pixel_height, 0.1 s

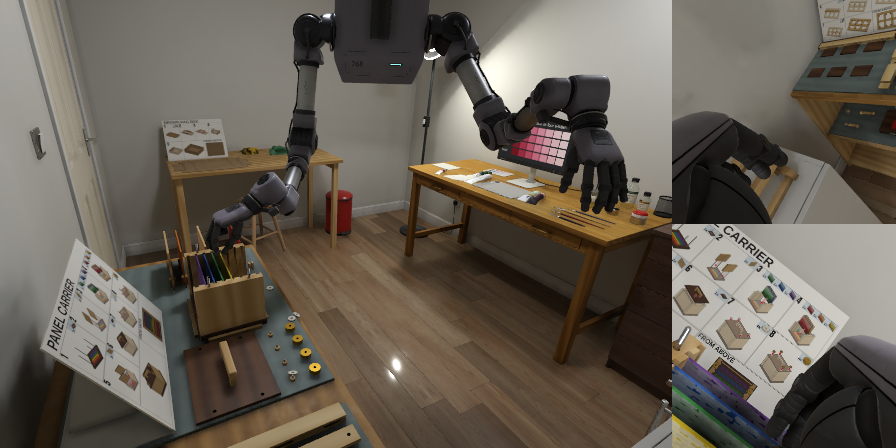R -307 475 916, -26 95 -17, -82 -31 -49, 5, tips 14 39 124, 22 59 126, 5 58 125, -12 43 56, -28 40 51. L 504 234 724, 0 100 0, 10 0 99, 96, tips 15 12 123, 26 -105 124, 5 -106 125, -16 -106 122, -40 -102 103. Base. Camera 669, 1 39 92, 100 -2 0

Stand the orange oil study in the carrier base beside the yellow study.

R210238212503500496507t500495500i500501500m500502500r500497506l500499504 L575196435 B500500500
